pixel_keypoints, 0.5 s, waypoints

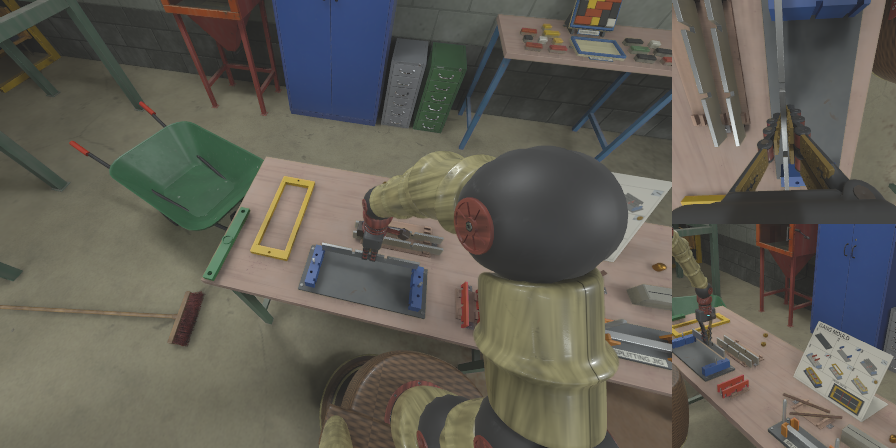R 109 99 860, 1 54 84, -23 82 -52, 7. Base. Camera 872, 0 -53 -85

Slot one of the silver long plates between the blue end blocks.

R534517508532541503530548509 B500499500
